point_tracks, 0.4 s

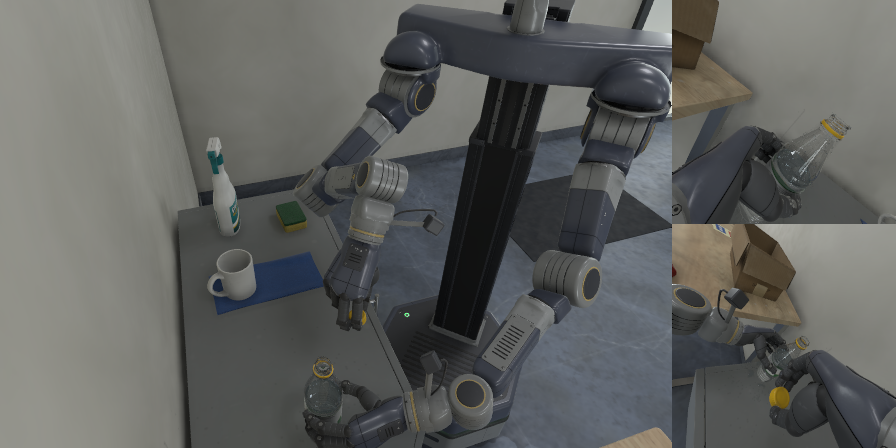R 38 157 779, 1 77 64, -44 57 -69, 26, tips 15 25 124, 24 65 125, 7 67 126, -10 41 59, -21 41 54. L -20 297 749, -77 -13 62, 58 -52 62, 55, tips 12 -10 124, 21 -80 126, 4 -80 126, -12 -81 122, -28 -75 109. Camera 811, -1 -77 -64
0: (359.0, 264.2, 0.702)
1: (362.3, 304.4, 0.794)
2: (351.6, 323.1, 0.763)
3: (0.015, 0.025, 0.124)
4: (0.024, 0.065, 0.125)
5: (0.007, 0.067, 0.126)
6: (-0.010, 0.041, 0.059)
7: (-0.021, 0.041, 0.054)
10: (383.2, 431.1, 0.675)
11: (335.8, 384.6, 0.773)
12: (308.8, 419.2, 0.726)
13: (0.012, -0.010, 0.124)
14: (0.021, -0.080, 0.126)
15: (0.004, -0.080, 0.126)
16: (-0.012, -0.081, 0.122)
17: (-0.028, -0.075, 0.109)

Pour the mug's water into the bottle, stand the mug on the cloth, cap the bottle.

0: (353.0, 237.8, 0.657)
1: (353.7, 286.1, 0.745)
2: (349.5, 300.0, 0.722)
3: (0.016, 0.030, 0.123)
4: (0.024, 0.062, 0.124)
5: (0.006, 0.063, 0.124)
6: (-0.011, 0.042, 0.058)
7: (-0.021, 0.041, 0.053)
10: (383.4, 431.4, 0.675)
11: (333.4, 388.2, 0.768)
12: (311.8, 415.8, 0.731)
13: (0.011, -0.024, 0.123)
14: (0.021, -0.075, 0.125)
15: (0.004, -0.072, 0.125)
16: (-0.012, -0.080, 0.122)
17: (-0.027, -0.075, 0.109)
